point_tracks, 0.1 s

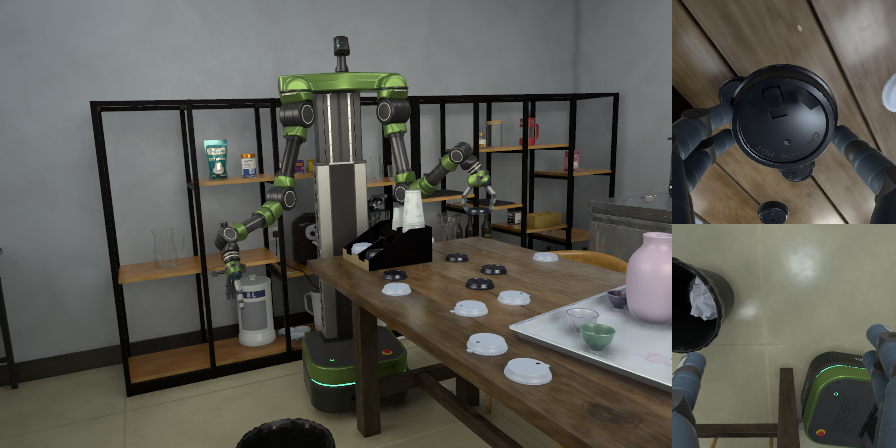R -374 286 1881, 5 98 17, -45 -13 88, 126, tips 0 -74 145, 12 73 147, -12 73 147. L 581 -67 2041, 5 98 17, 96 0 -28, 77, tips 0 47 146, 12 -47 147, -12 -47 147. Base. Camera 1276, -5 -98 -17
0: (232.7, 268.3, 1.861)
1: (240.8, 304.6, 1.817)
2: (230.1, 294.2, 1.946)
3: (0.000, -0.074, 0.145)
4: (0.012, 0.073, 0.147)
5: (-0.012, 0.073, 0.147)
10: (477.7, 177.1, 2.020)
11: (490.3, 206.4, 2.027)
12: (465.5, 206.7, 2.054)
13: (0.000, 0.047, 0.146)
14: (0.012, -0.047, 0.147)
15: (-0.012, -0.047, 0.147)
base: (0.000, 0.000, 0.000)

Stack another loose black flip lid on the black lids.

0: (232.7, 268.2, 1.861)
1: (240.9, 304.6, 1.817)
2: (230.1, 294.2, 1.946)
3: (0.000, -0.075, 0.145)
4: (0.012, 0.074, 0.146)
10: (466.3, 166.8, 1.994)
11: (476.9, 196.8, 2.001)
12: (455.7, 196.9, 2.027)
13: (0.000, 0.038, 0.145)
14: (0.012, -0.039, 0.147)
15: (-0.012, -0.039, 0.147)
